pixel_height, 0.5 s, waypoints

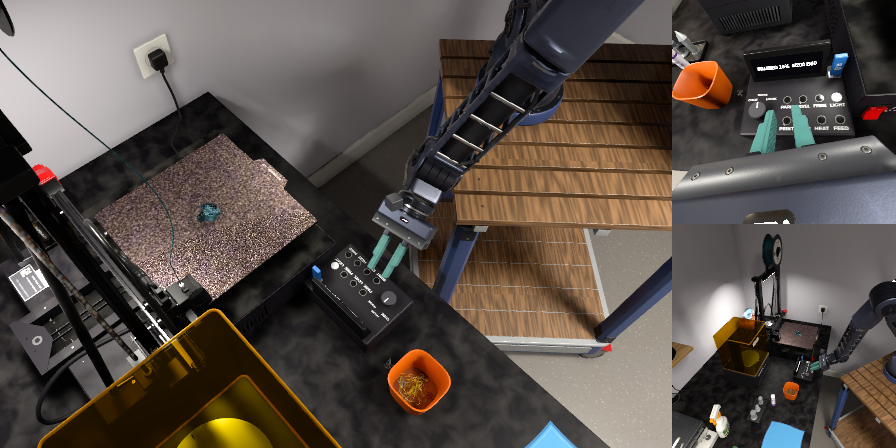R 89 947 506, -46 63 -62, -80 0 60, 22. Camera 1035, 0 84 54, 100 0 0

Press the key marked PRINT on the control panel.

R377275064500500500478
